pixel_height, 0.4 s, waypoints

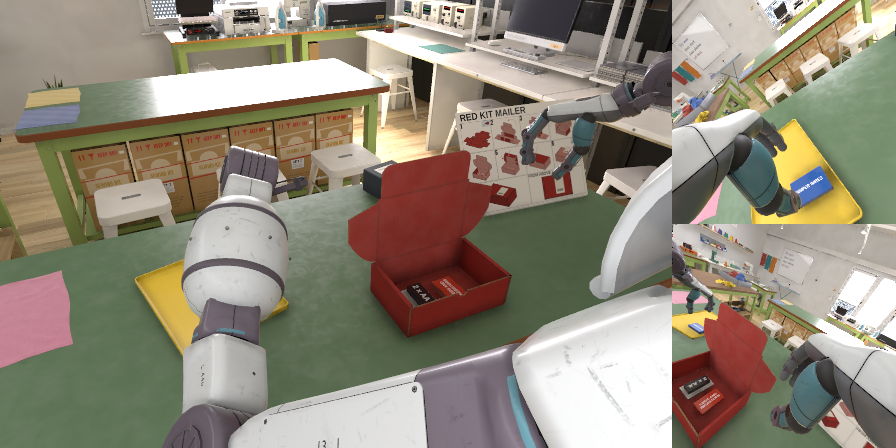R 429 397 877, -25 97 0, -68 -18 71, 45, tips 21 25 153, 30 91 155, 5 91 155. L -203 553 788, -5 100 -4, 56 0 -83, 71, tips 21 -12 153, 30 -104 155, 6 -104 154. Base. Camera 685, 0 53 85, 100 1 0

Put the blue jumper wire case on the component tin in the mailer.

R543162288500500500501t500500500i500500500m500500500 L241290026500500500501t500500500i500500500m500500500 B500500500
